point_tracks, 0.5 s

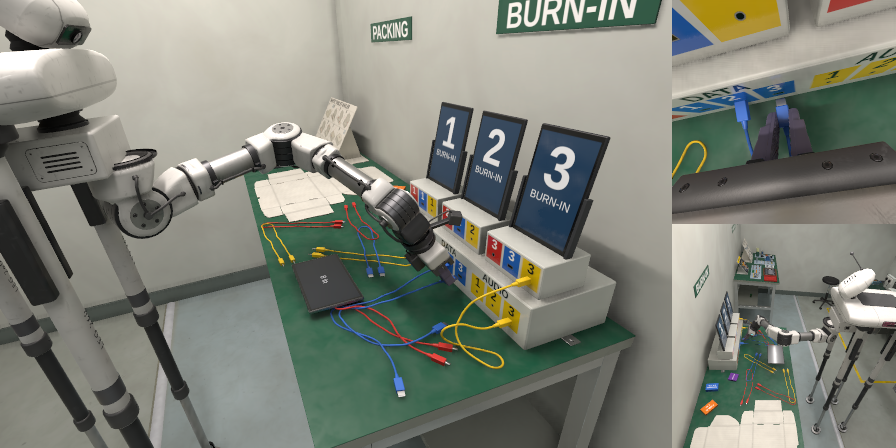R 247 118 824, 57 65 50, 30 40 -87, 14. Base. Camera 546, -10 -89 -45
0: (420.8, 242.0, 0.764)
1: (440.9, 271.7, 0.838)
2: (449.3, 279.6, 0.809)
base: (0.000, 0.000, 0.000)

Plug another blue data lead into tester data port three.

0: (426.5, 240.5, 0.767)
1: (447.8, 271.7, 0.836)
2: (452.8, 276.3, 0.818)
